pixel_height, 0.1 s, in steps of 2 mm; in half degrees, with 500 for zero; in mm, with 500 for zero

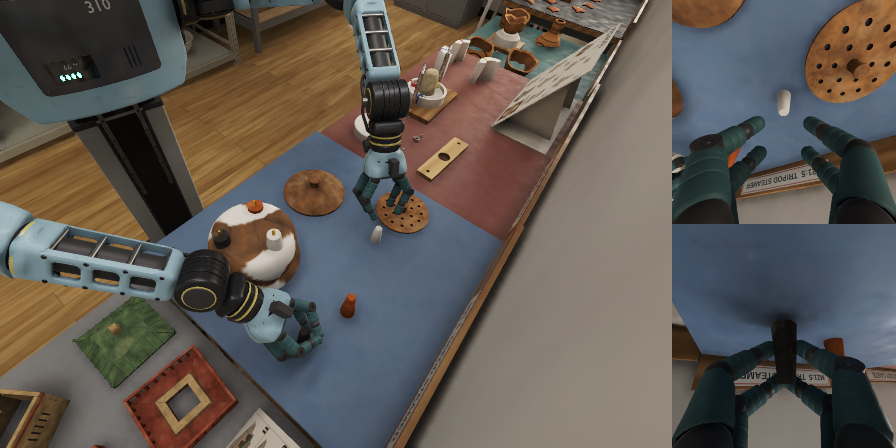R 2 586 175, 71 69 -14, 19 0 98, 15, tips 19 -14 129, 19 17 131, -19 4 126, -19 -4 126. L 143 531 436, 12 93 -36, 95 0 32, 39, tips 19 28 131, 19 -27 131, -19 -27 131, -19 27 131. Camera 1436, 7 81 59, 100 -8 0

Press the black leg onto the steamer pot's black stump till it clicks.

R301321444500496500485t500535477i500449453m500464464r500536464 L381207453500500500501t500500500i500500500m500500500r500500500
